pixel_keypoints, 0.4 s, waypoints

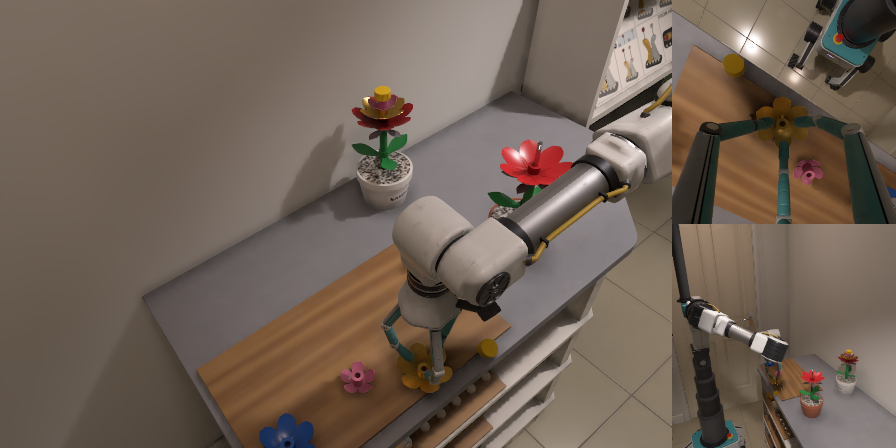R 141 217 837, 9 70 71, -77 50 -40, 33, tips 0 -23 199, 20 11 200, -20 11 199. Base. Camera 1593, -8 -70 -71

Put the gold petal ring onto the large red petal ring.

R591636501600684502575716500t500500500i500500500m501500500
